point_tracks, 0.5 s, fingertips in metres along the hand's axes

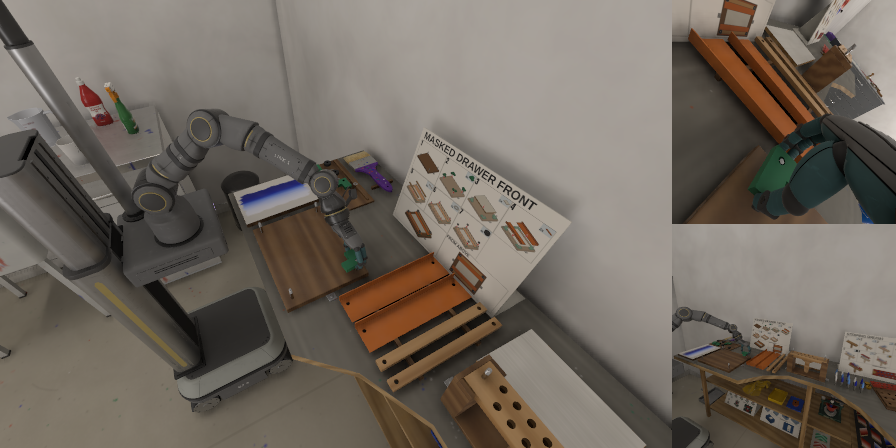R 49 88 818, 6 70 71, 52 58 -62, 48, tips 13 8 105, 18 68 105, 3 69 105. Base. Camera 703, -5 -71 -71
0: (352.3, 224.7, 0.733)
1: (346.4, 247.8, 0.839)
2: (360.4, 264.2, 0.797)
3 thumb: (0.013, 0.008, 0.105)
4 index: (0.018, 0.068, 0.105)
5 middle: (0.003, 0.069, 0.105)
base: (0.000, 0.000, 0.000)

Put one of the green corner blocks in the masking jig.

0: (353.0, 232.7, 0.753)
1: (348.5, 256.0, 0.854)
2: (359.2, 268.7, 0.822)
3 thumb: (0.014, 0.028, 0.102)
4 index: (0.017, 0.054, 0.103)
5 middle: (0.003, 0.061, 0.104)
